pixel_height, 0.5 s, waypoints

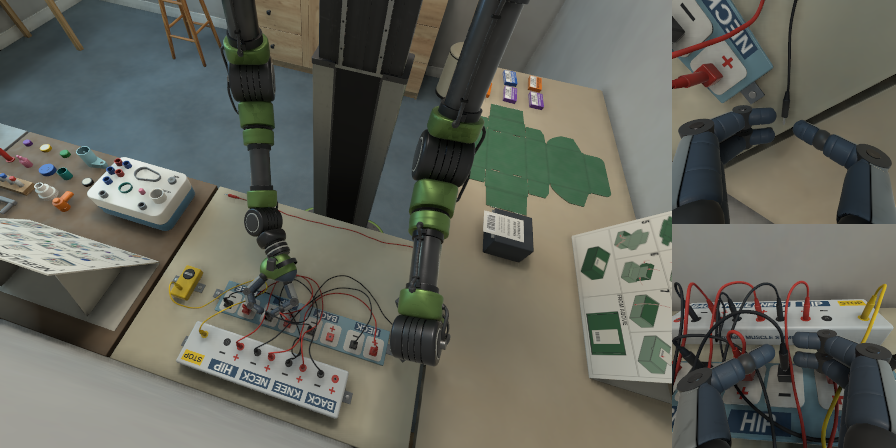R -123 751 198, -21 27 -94, -98 -4 20, 17, tips 0 -18 130, 12 17 130, -12 16 131. L 228 766 146, 0 100 -1, 82 0 58, 17, tips 0 18 129, 12 -16 131, -12 -16 131. Base. Camera 810, 5 85 52, 100 -6 0

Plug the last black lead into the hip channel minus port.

R268308065500500500501t500500500i500500500m500500500 L411341044500500500501t500501500i500499500m500499500 B500500500
